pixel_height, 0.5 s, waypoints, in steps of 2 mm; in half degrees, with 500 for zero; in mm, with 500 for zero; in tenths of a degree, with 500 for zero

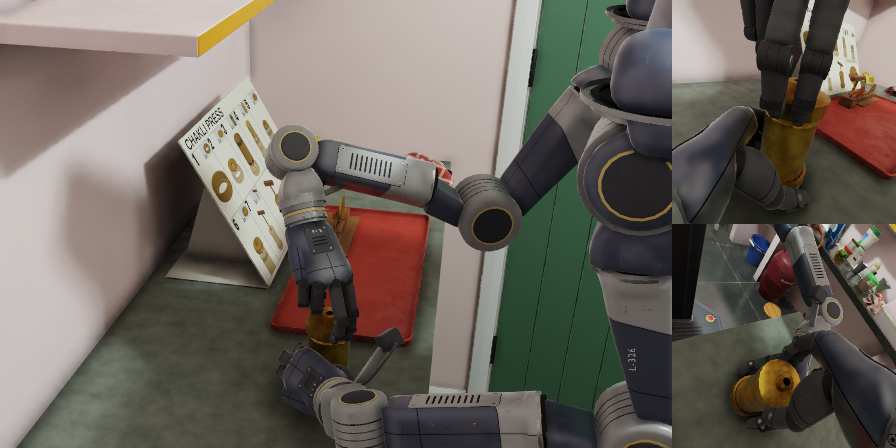R 8 592 919, 0 100 0, 40 0 -92, 58, tips 15 10 124, 24 83 126, 6 83 125, -10 43 56, -22 42 51. L 13 686 924, 26 61 75, 84 23 -49, 76, tips 15 -1 124, 21 -93 125, 4 -92 125, -12 -93 122, -27 -93 108. Base. Camera 1511, 1 44 90, 100 -3 0

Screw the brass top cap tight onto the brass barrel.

R329321457500500500485t501526496i498487499m500486497r501499501l500500500 L330373412499500501495t500496500i500505500m500504500r500503500l500504501
